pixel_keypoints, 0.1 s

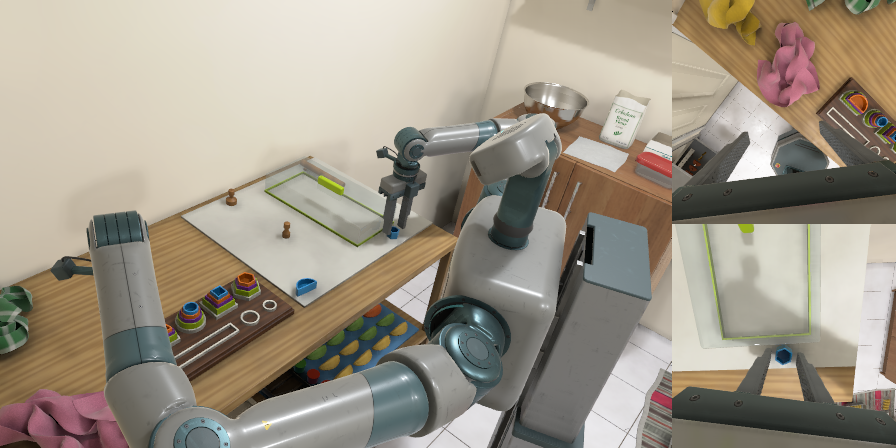R 162 7 1722, -11 81 58, 79 -29 55, 46. L -325 229 998, -10 81 58, -13 -59 80, 128. Base. Camera 1023, 11 -81 -58

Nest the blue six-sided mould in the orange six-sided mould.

R564450502548509502565499502 L292629500 B500500500
